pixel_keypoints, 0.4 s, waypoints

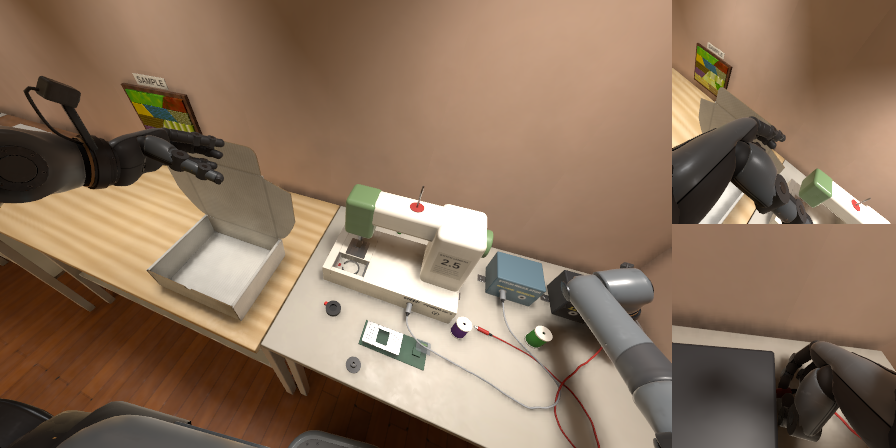R 681 281 690, 3 45 89, 62 69 -37, 0, tips 13 36 107, 24 53 109, 6 45 63, -14 43 57. L -200 -104 436, 85 16 50, 33 58 -75, 96, tips 17 13 122, 29 -106 123, 6 -107 125, -18 -107 121. Base. Camera 721, 0 -69 -73

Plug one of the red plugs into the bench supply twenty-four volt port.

R799643512751647510758656509t509524486i498476480m500500500r500500500 L288370503378428502379386503 B500500500
